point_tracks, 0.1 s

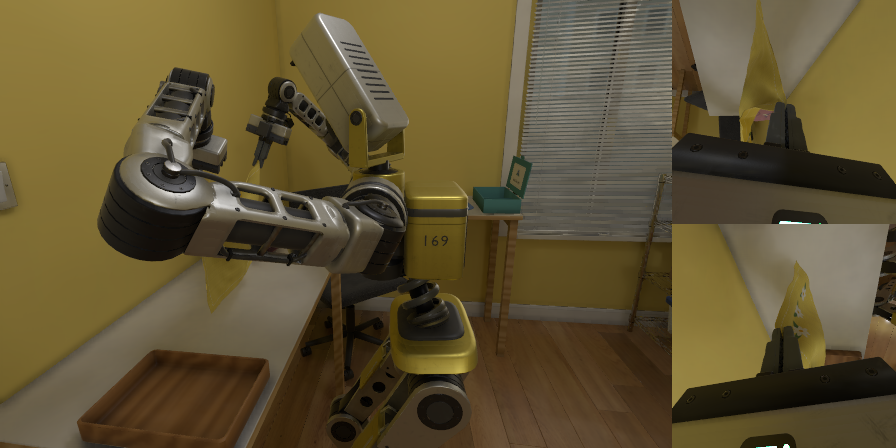R -219 -171 1056, -36 91 21, 92 38 -11, 2. L -279 -74 733, -26 63 73, -96 -27 -11, 1. Base. Camera 1302, -4 -96 -29
0: (270.9, 120.9, 1.031)
1: (253.7, 160.8, 1.057)
2: (260.7, 163.6, 1.054)
10: (190.8, 136.0, 0.645)
11: (186.6, 183.4, 0.732)
12: (197.5, 186.5, 0.734)
base: (0.000, 0.000, 0.000)

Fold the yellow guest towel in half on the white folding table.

0: (272.9, 123.4, 1.039)
1: (255.3, 162.8, 1.065)
2: (263.3, 166.0, 1.062)
10: (191.3, 138.8, 0.641)
11: (187.6, 186.3, 0.728)
12: (197.8, 189.2, 0.731)
